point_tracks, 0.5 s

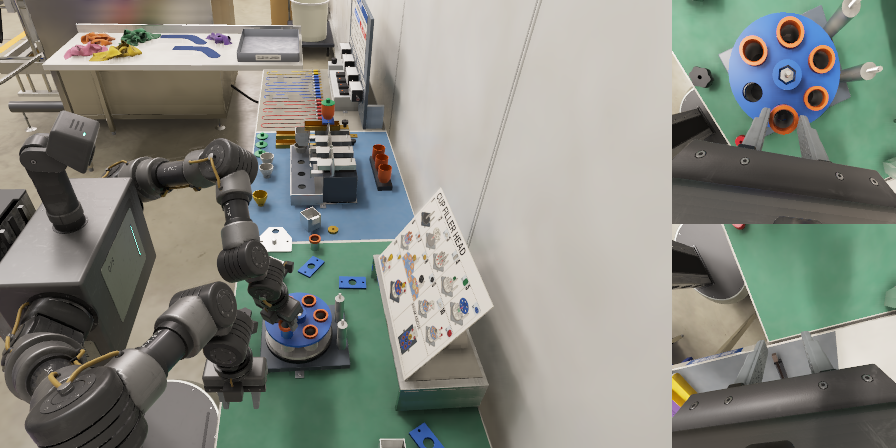R -188 353 900, -3 77 63, 100 1 4, 48. L -127 247 1145, 11 61 78, 84 36 -40, 39. Base. Camera 1869, 3 -77 -64
0: (233.7, 366.1, 0.824)
1: (223.1, 400.7, 0.899)
2: (257.6, 400.4, 0.901)
10: (274.5, 298.0, 1.050)
11: (294.2, 325.9, 1.133)
12: (275.8, 315.5, 1.157)
base: (0.000, 0.000, 0.000)

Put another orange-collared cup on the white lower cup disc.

0: (233.6, 366.0, 0.824)
1: (223.0, 400.6, 0.899)
2: (257.5, 400.3, 0.901)
10: (274.8, 301.9, 1.060)
11: (292.8, 328.5, 1.144)
12: (277.5, 319.8, 1.164)
